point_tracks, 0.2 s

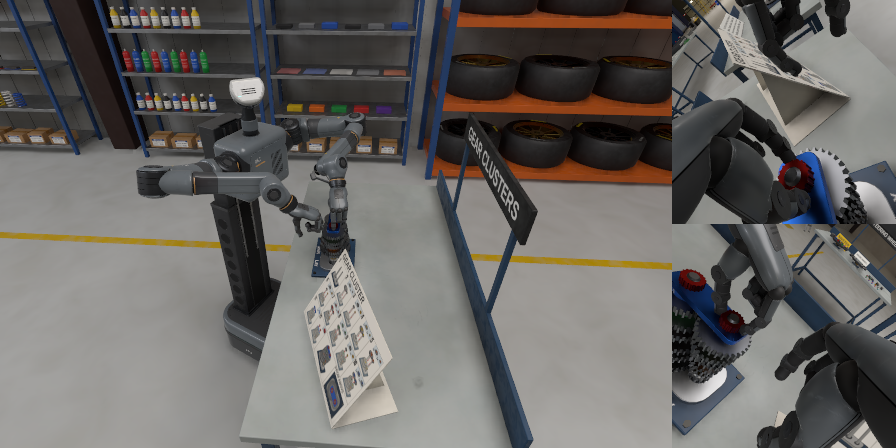R -91 28 1287, 4 80 60, 99 -13 11, 31, tips 17 14 123, 26 79 125, 6 43 74, -13 40 66. L -3 -2 1400, -1 83 56, -15 -55 82, 16, tips 21 -24 124, 25 -67 125, 6 -45 63, -14 -43 56. Base. Camera 1881, 0 -81 -58
0: (306.1, 202.2, 1.215)
1: (301.7, 231.9, 1.284)
2: (316.1, 230.0, 1.290)
3: (0.017, 0.014, 0.123)
4: (0.026, 0.079, 0.125)
5: (0.006, 0.043, 0.074)
6: (-0.013, 0.040, 0.066)
10: (334.4, 194.7, 1.334)
11: (333.4, 219.8, 1.415)
12: (334.8, 225.0, 1.386)
13: (0.021, -0.024, 0.124)
14: (0.025, -0.067, 0.125)
15: (0.006, -0.045, 0.063)
16: (-0.014, -0.043, 0.056)
base: (0.000, 0.000, 0.000)

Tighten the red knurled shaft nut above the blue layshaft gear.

0: (306.1, 202.2, 1.215)
1: (301.8, 231.8, 1.284)
2: (316.1, 230.0, 1.290)
10: (334.6, 195.3, 1.335)
11: (334.1, 221.3, 1.410)
12: (334.1, 224.4, 1.393)
13: (0.020, -0.060, 0.109)
14: (0.022, -0.031, 0.107)
